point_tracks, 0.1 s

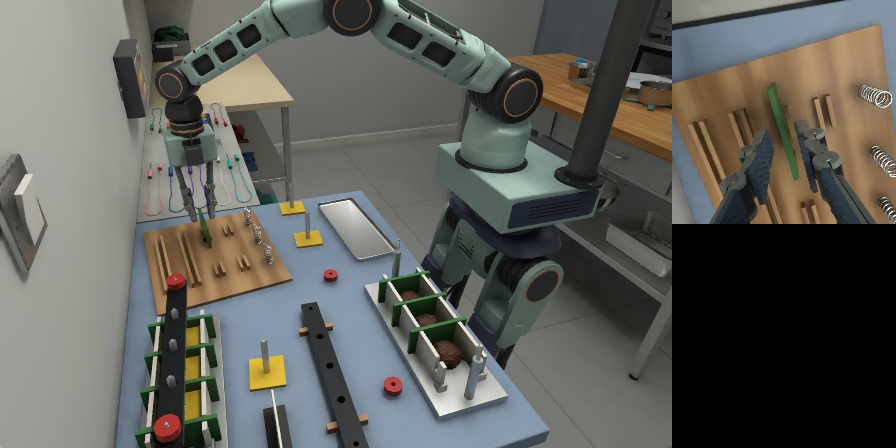R -296 -32 1000, -1 85 53, 91 -21 35, 26. Base. Camera 586, 1 -85 -53
0: (191.7, 158.5, 0.936)
1: (189.8, 210.8, 0.992)
2: (211.1, 206.6, 1.008)
base: (0.000, 0.000, 0.000)

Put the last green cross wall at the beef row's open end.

0: (192.8, 164.7, 0.943)
1: (190.8, 216.3, 0.999)
2: (211.9, 212.0, 1.015)
